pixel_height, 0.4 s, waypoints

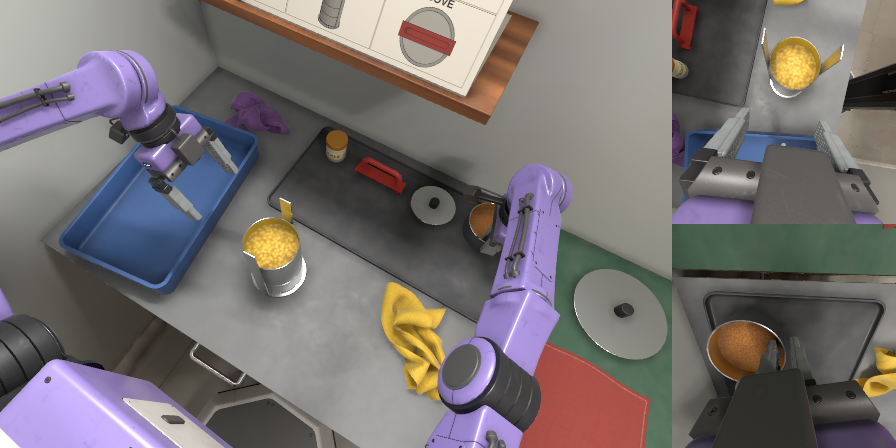R 351 743 335, 0 100 0, -30 0 -95, 18. L -188 575 352, 38 90 -20, -47 0 -88, 94. Base. Camera 798, 4 89 45, 100 -4 0

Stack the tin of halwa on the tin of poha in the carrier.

R487244048500500500500 L209188223500500500501 B500500500
